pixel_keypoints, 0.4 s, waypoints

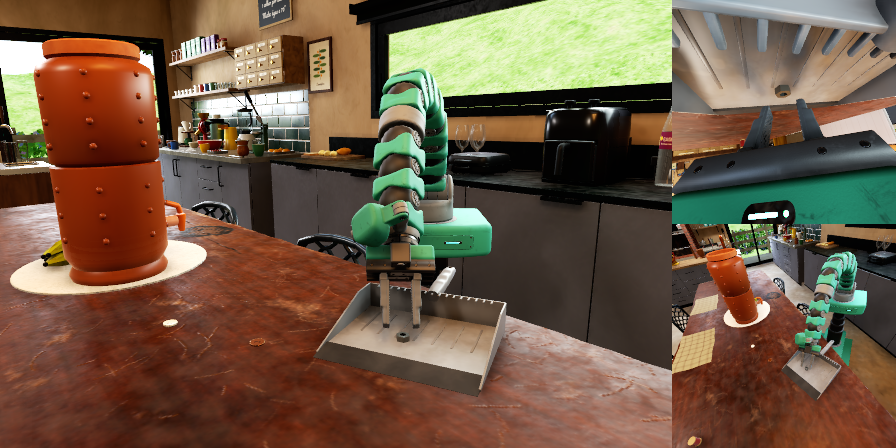R 102 150 745, -5 87 -50, 100 0 -10, 35. Camera 349, -2 -98 -22

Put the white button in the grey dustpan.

R536501507507596517546601502
